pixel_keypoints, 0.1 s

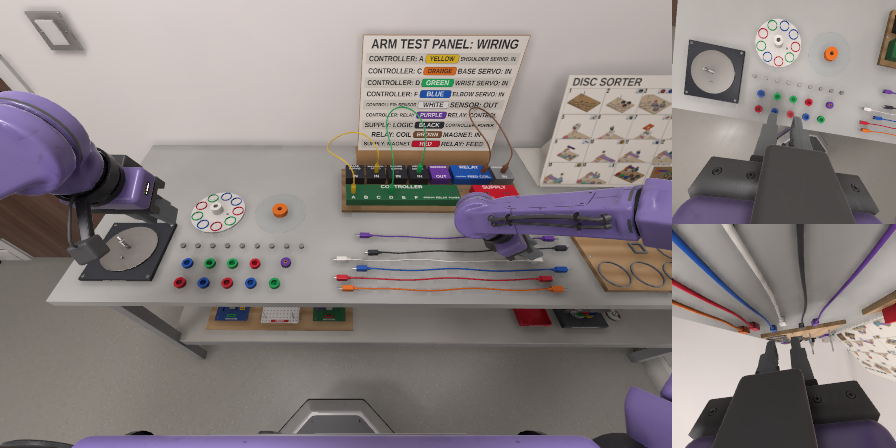R 452 58 639, 83 36 43, 2 -78 62, 21. L -291 -16 457, 0 28 96, 100 1 0, 21. Head 0 52. Camera 594, 0 -62 -78

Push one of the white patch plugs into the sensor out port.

R670516519702552519695530518
